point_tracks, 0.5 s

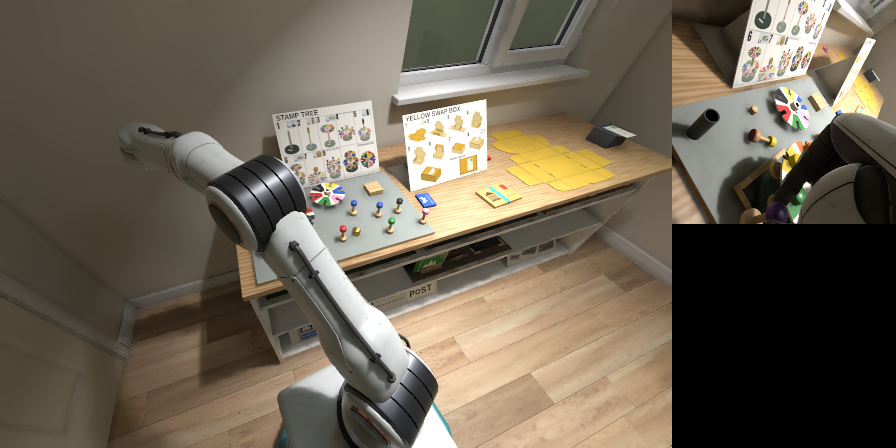R -293 -39 790, 13 79 60, 76 -47 45, 5, tips 22 48 176, 23 86 178, 9 63 91, -14 59 81, -31 59 73. Camera 688, 0 -69 -72
0: (223.9, 175.1, 0.717)
1: (235.4, 212.2, 0.784)
2: (243.0, 208.5, 0.795)
3: (0.022, 0.048, 0.176)
4: (0.023, 0.086, 0.178)
5: (0.009, 0.063, 0.091)
6: (-0.014, 0.059, 0.081)
7: (-0.031, 0.059, 0.073)

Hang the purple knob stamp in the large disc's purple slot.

0: (233.1, 197.9, 0.651)
1: (244.8, 236.2, 0.717)
2: (251.6, 233.1, 0.726)
3: (0.024, 0.064, 0.172)
4: (0.025, 0.071, 0.173)
5: (0.009, 0.064, 0.089)
6: (-0.015, 0.061, 0.080)
7: (-0.030, 0.059, 0.073)
